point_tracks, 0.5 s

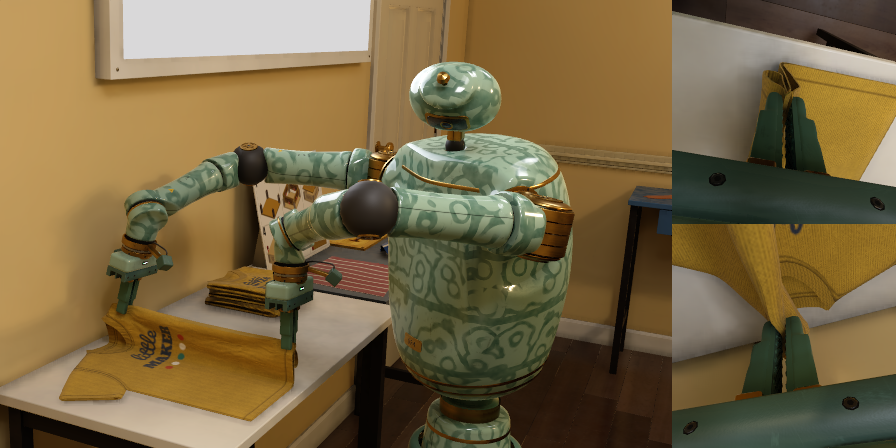R -437 171 1747, -27 93 24, -40 12 -91, 5. L -90 223 1601, -4 99 14, -41 12 -91, 5. Base. Camera 685, 4 -97 -23
0: (135.8, 251.8, 1.719)
1: (127.4, 304.3, 1.759)
2: (119.7, 306.8, 1.735)
10: (289.4, 278.9, 1.583)
11: (284.4, 342.6, 1.590)
12: (290.5, 339.4, 1.612)
base: (0.000, 0.000, 0.000)

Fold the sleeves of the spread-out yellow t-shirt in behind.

0: (122.2, 234.7, 1.668)
1: (112.2, 289.9, 1.704)
2: (103.6, 291.8, 1.679)
10: (279.2, 261.1, 1.535)
11: (273.3, 327.0, 1.538)
12: (278.4, 325.0, 1.556)
